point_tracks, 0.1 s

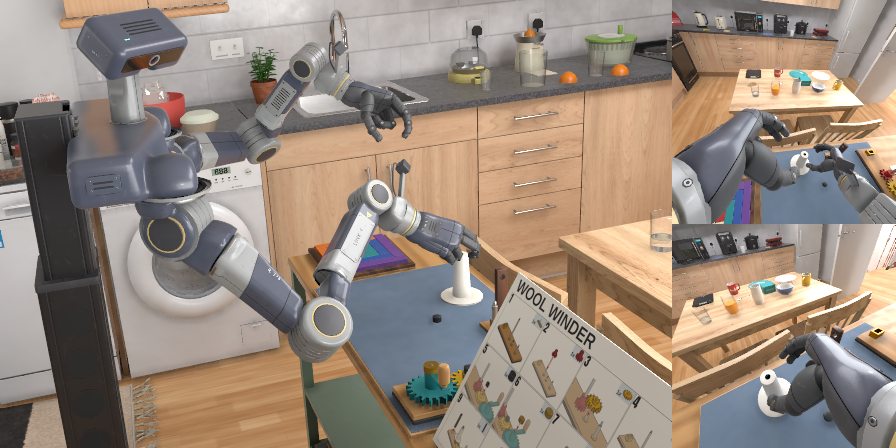R 245 50 1669, 36 46 81, 88 11 -46, 59, tips 15 10 124, 24 84 125, 6 84 125, -10 40 66, -22 39 60. L 117 -191 1699, 33 90 -30, -90 21 -37, 50, tips 15 -15 124, 24 -79 125, 6 -80 125, -10 -40 66, -22 -39 59. Base. Camera 782, -7 -93 -35
0: (438.4, 220.2, 1.572)
1: (435.6, 245.0, 1.687)
2: (472.0, 249.6, 1.651)
3: (0.015, 0.010, 0.124)
4: (0.024, 0.084, 0.125)
5: (0.006, 0.084, 0.125)
6: (-0.010, 0.040, 0.066)
7: (-0.022, 0.039, 0.060)
10: (371.2, 83.7, 1.734)
11: (376.0, 134.9, 1.686)
12: (405.2, 129.3, 1.712)
13: (0.015, -0.015, 0.124)
14: (0.024, -0.079, 0.125)
15: (0.006, -0.080, 0.125)
16: (-0.010, -0.040, 0.066)
17: (-0.022, -0.039, 0.059)
base: (0.000, 0.000, 0.000)

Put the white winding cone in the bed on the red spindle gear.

0: (440.4, 226.5, 1.584)
1: (439.8, 251.1, 1.697)
2: (471.2, 255.2, 1.665)
3: (0.015, 0.016, 0.124)
4: (0.024, 0.079, 0.125)
5: (0.006, 0.080, 0.125)
10: (371.2, 83.8, 1.734)
11: (376.1, 134.9, 1.686)
12: (405.3, 129.3, 1.712)
17: (-0.021, -0.039, 0.059)
